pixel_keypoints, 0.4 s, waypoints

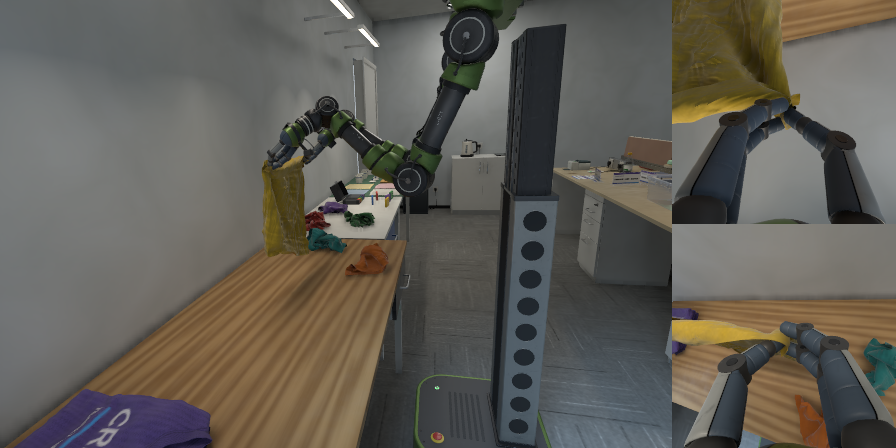R -122 -261 1506, -69 72 8, 3 -8 100, 0, tips 0 -4 145, 12 4 147, -12 2 146. L -204 -196 1199, -63 65 41, -47 10 -88, 0, tips 0 8 144, 12 -4 147, -12 -5 144. Base. Camera 1411, -6 -96 -27

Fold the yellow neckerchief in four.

R487366503468399507469400507t500523486i500480490m500482491 L458375509434415510438416510t500480489i500518491m500512494 B500500500
